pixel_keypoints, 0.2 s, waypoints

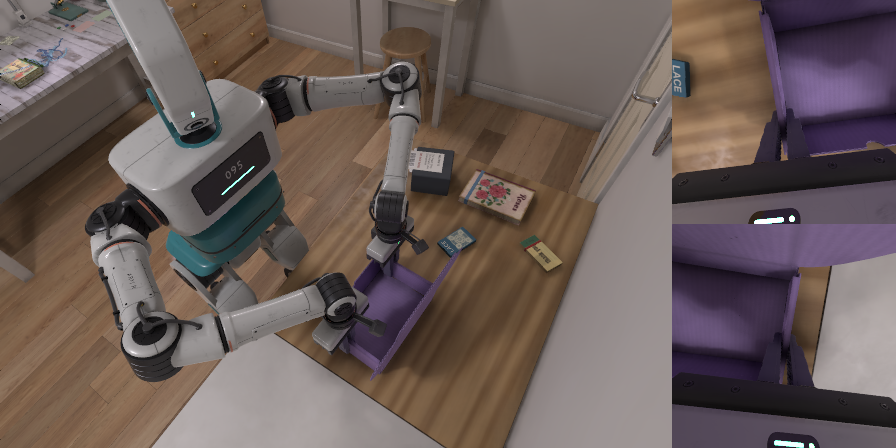R 26 277 927, 10 59 80, -61 67 -41, 9. L 141 116 1039, 11 58 80, -62 67 -41, 9. Base. Camera 1728, -10 -58 -81

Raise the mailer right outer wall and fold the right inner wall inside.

R506652516513675514507686517 L553529500551570502555561499 B500500500
